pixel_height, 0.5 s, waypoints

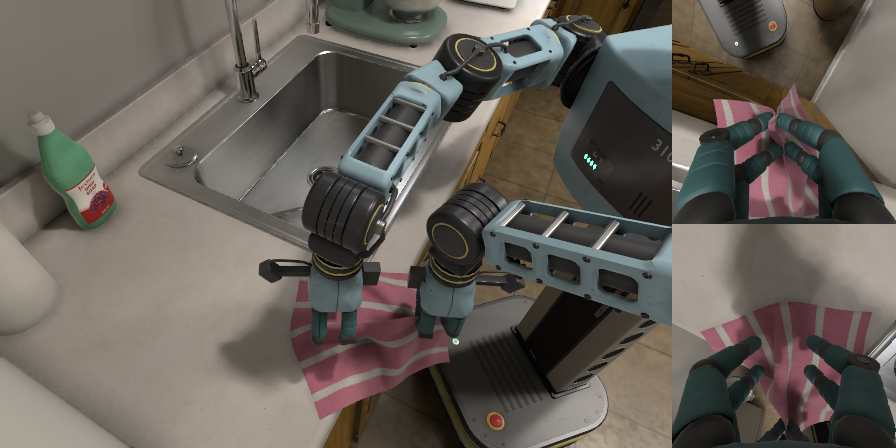R -10 553 287, -8 100 -2, -5 1 100, 46, tips 19 -31 131, 19 31 131, -19 31 131, -19 -31 131. L 140 575 295, 0 100 1, -9 1 -100, 0, tips 18 -1 128, 19 -17 129, -19 -7 129, -19 7 129. Camera 775, 0 77 64, 100 0 0

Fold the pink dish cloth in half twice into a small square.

R329328188500501499499t500500500i500500500m500500500r500500500 L432318200500501500500t500480485i500534480m500533476r500468476
